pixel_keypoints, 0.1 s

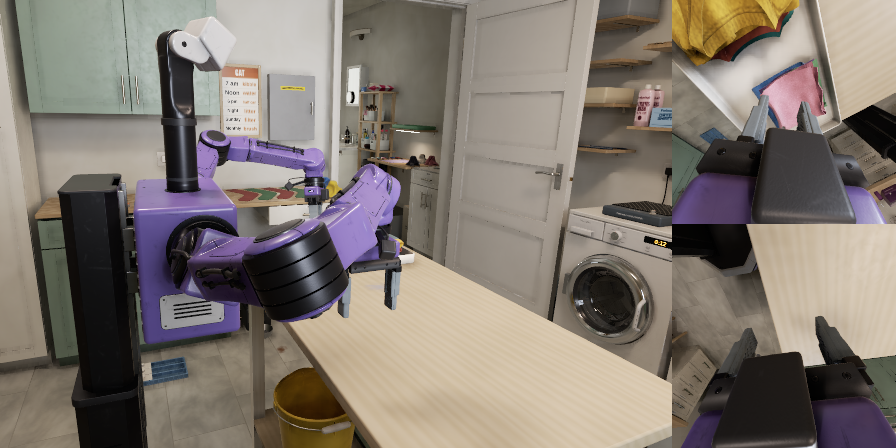R 57 147 835, -3 97 24, 91 -7 40, 85. L -66 -2 1561, 6 100 2, -21 3 -98, 43. Base. Camera 1357, 2 -97 -24

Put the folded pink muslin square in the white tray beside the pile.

R533524500 L470450511472501509474502504 B500500500
